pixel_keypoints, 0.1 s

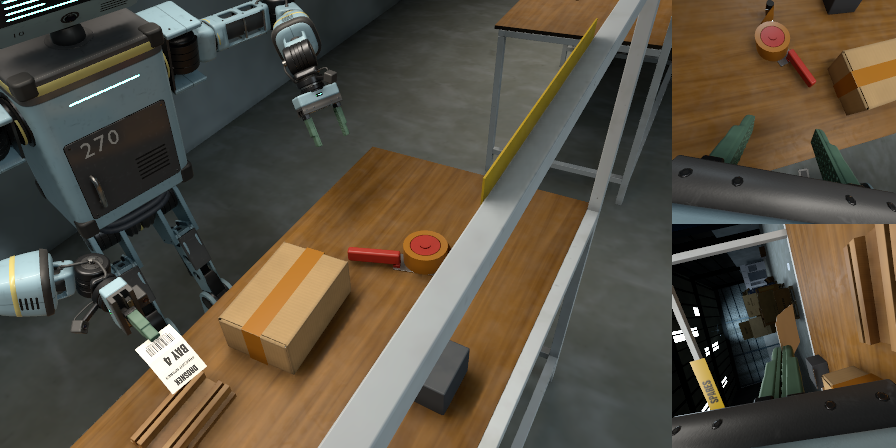R -344 210 1009, 74 50 -45, -1 68 73, 0. L -11 -222 1363, 37 91 17, -85 41 -34, 70. Base. Camera 967, -10 -76 -65

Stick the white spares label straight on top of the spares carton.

R286607504320657504322665504 L476304495480381495510362496 B500500500
